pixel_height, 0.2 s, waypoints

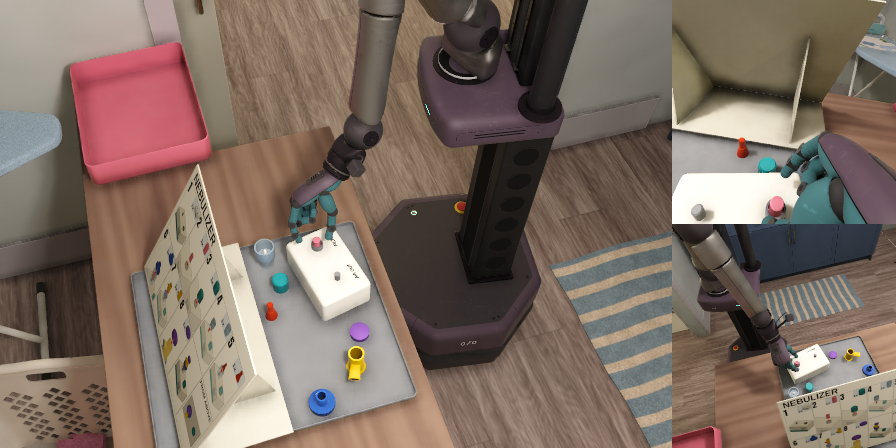R -58 1230 865, 6 88 -48, -99 0 -12, 28, tips 15 17 124, 15 77 125, 7 42 69, -10 42 62, -21 40 57. Base. Camera 1345, -1 81 59, 100 1 0

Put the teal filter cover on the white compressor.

R305238118515514500503t500498500i500501500m499501504r500500502l500499502 B500500500
